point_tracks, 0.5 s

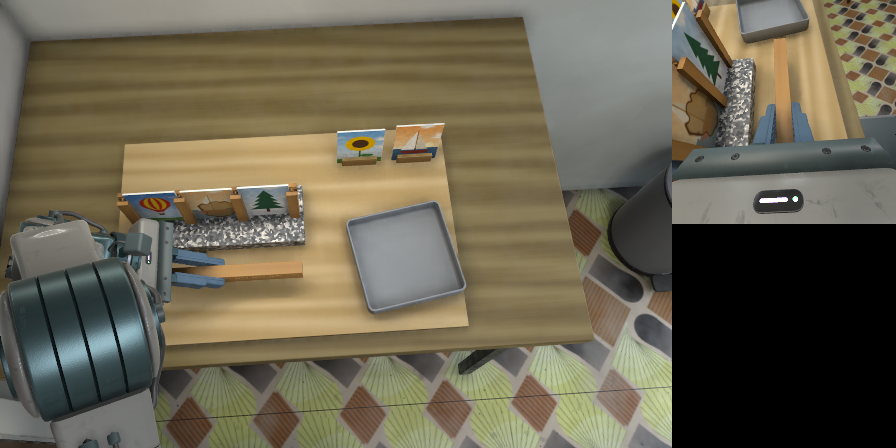R -175 70 867, 79 18 58, 6 93 -37, 18. Base. Camera 893, 0 -37 -93
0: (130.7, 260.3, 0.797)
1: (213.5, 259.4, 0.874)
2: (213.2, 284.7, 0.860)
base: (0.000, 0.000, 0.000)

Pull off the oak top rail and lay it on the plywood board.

0: (138.3, 268.4, 0.829)
1: (217.5, 259.1, 0.910)
2: (217.2, 299.1, 0.888)
